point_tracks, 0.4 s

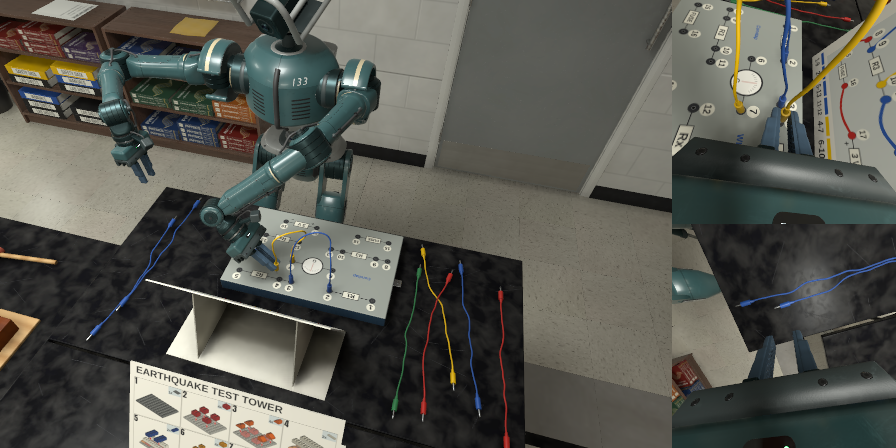R -554 -142 1340, 12 72 69, -33 68 -65, 26. L -170 108 1237, 69 66 31, -35 67 -65, 12. Base. Camera 1883, 2 -68 -73
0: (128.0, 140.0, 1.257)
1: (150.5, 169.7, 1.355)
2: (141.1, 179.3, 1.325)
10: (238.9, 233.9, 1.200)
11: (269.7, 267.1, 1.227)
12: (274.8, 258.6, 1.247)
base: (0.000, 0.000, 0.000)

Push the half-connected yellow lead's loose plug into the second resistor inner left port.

0: (128.0, 140.0, 1.257)
1: (150.5, 169.7, 1.355)
2: (141.1, 179.2, 1.325)
10: (240.6, 237.8, 1.212)
11: (272.1, 269.0, 1.241)
12: (275.4, 263.6, 1.254)
